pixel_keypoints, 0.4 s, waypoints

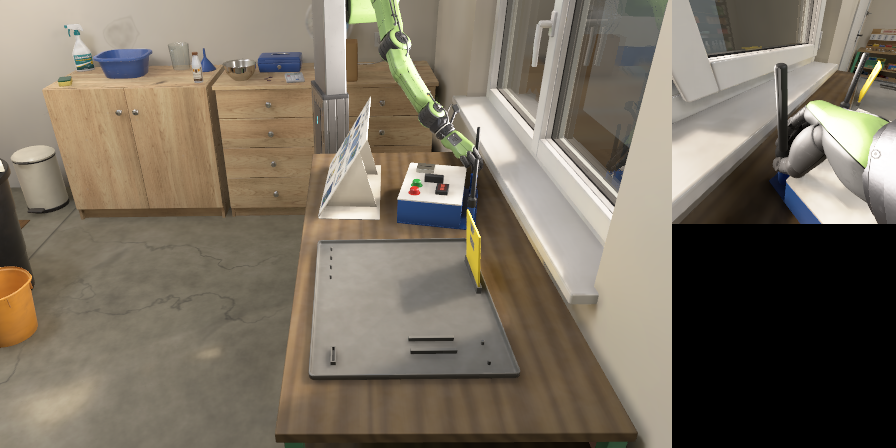R 459 -191 1785, 54 68 50, 28 41 -87, 17, tips 15 30 124, 24 60 125, 6 63 124, -10 43 56. Base. Camera 825, -2 -87 -49

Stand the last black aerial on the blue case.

R620374500636411496639415503t500520494i498491497m500491497r500500500 B500500500
